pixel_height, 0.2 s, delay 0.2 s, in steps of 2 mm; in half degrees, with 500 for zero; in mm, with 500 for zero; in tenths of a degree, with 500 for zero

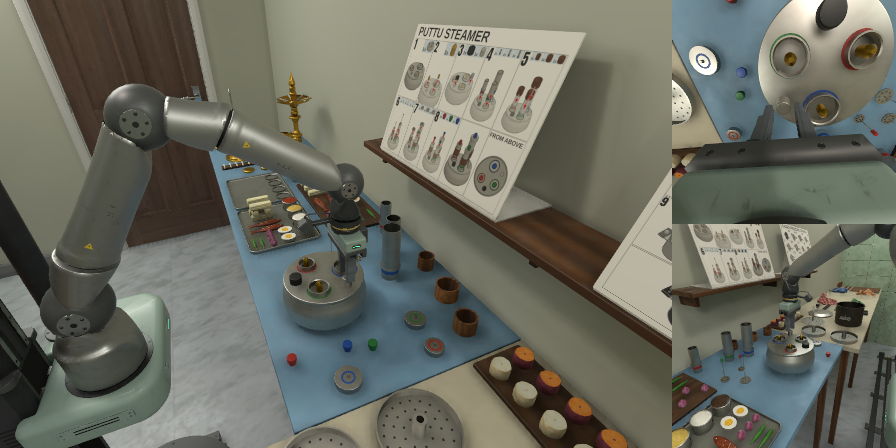R 5 526 648, 0 100 0, -36 0 93, 30. Base. Camera 1510, -2 52 85, 100 4 0

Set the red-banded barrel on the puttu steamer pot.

R353243504500500500500 B500500500
